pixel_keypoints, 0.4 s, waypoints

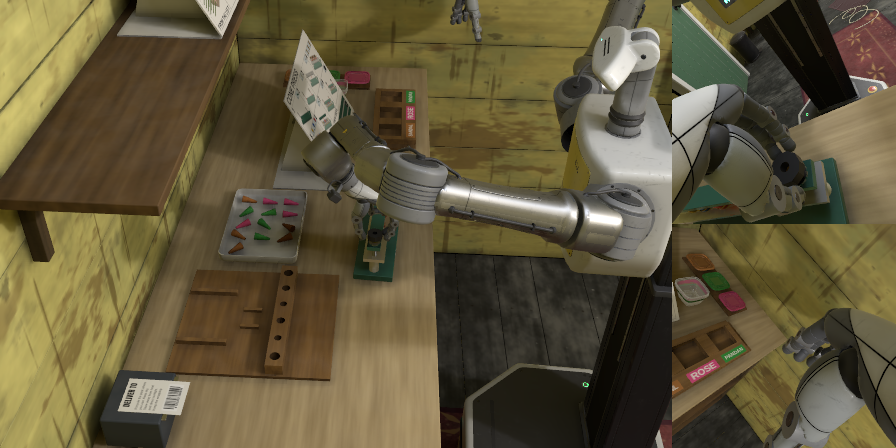R 345 -521 2068, 0 79 61, -31 -58 75, 104, tips 9 -10 133, 25 112 135, 7 113 135, -11 113 131. L 85 21 1710, 0 80 61, -98 11 -15, 36, tips 14 -25 134, 26 -77 136, 7 -77 135, -11 -44 70. Base. Camera 1189, 0 -79 -61

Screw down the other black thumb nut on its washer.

R632145500 L539446499533522492544504507t500500500i500501499m500500500r500500501 B500500500
